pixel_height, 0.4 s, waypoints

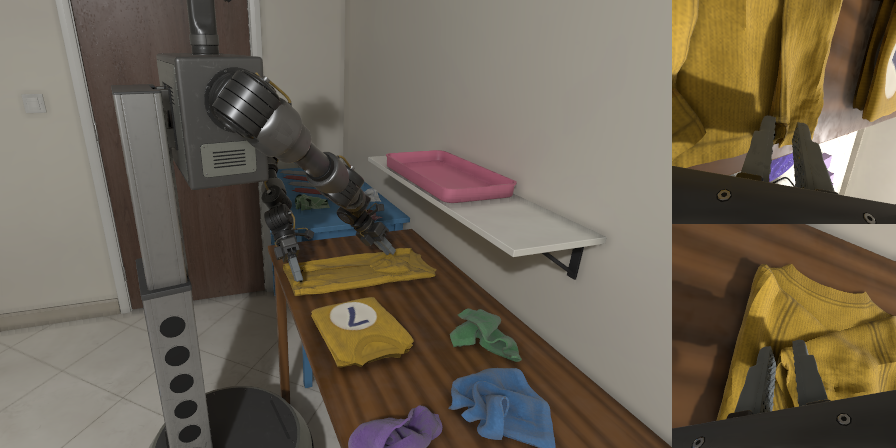R 191 662 1372, 67 74 7, 54 -42 -73, 18. L -111 670 1186, 33 73 -60, 16 -67 -73, 18. Base. Camera 699, 0 38 93, 100 -1 0

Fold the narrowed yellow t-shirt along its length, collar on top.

R384241065 L295271037 B500500500
